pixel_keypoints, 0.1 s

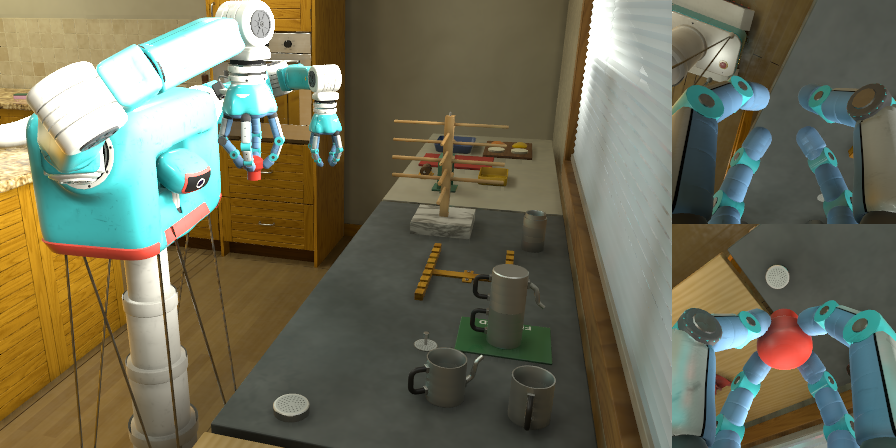R -136 -103 1025, 2 94 33, 100 0 -6, 28, tips 0 -20 123, 21 0 123, 0 21 123, -20 0 123. L -28 -169 1668, 1 94 33, 59 -27 76, 29, tips 0 21 123, 21 0 123, 0 -21 123, -21 0 124. Base. Camera 664, 0 -94 -33

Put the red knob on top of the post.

R413295500407406500428406501t500511495i484500493m500483492r515500494 L488337500494402498484407502t500500500i500500500m500500500r500500500 B498497540
